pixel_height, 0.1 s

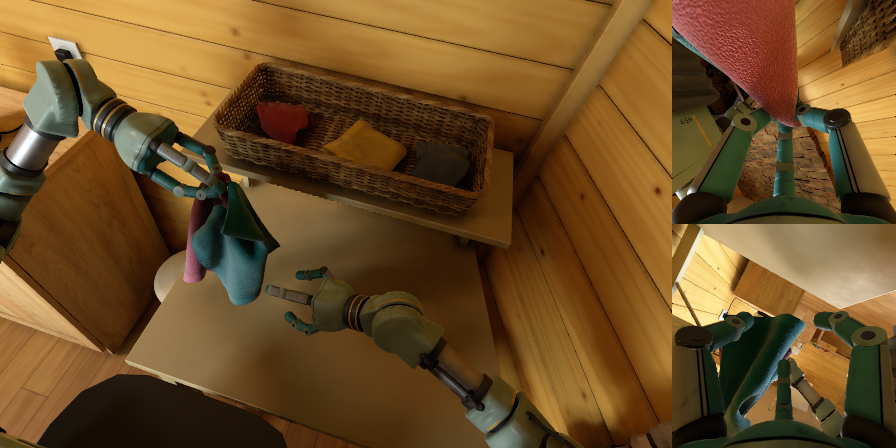R -41 684 358, -76 49 43, -49 2 -87, 75, tips 0 -46 147, 39 23 146, -39 22 146. L -151 448 411, 85 41 -34, 35 5 93, 2, tips 0 13 146, 3 -3 146, -9 -3 150. Base. Camera 874, 6 79 61, 100 -7 0

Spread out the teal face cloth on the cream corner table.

R287299169500501499501t500500500i501500500m500501500 L210180436500500500550t500467476i462523456m545524451 B500500500
